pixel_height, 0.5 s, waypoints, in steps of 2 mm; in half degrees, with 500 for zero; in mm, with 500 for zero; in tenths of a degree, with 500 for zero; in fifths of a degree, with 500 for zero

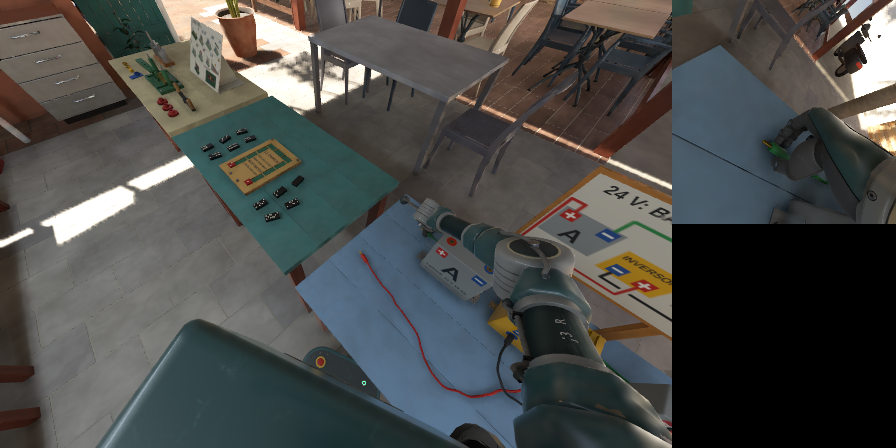R 356 742 452, 5 99 -11, 75 3 66, 20, tips 15 28 125, 24 61 126, 6 66 126, -10 40 66, -21 39 60. Base. Head 22 57. Camera 1522, 0 84 55, 100 0 0

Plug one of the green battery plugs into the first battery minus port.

R427231389500500500480t500503500i500494499m500488500r500500500l500500499 B500500500
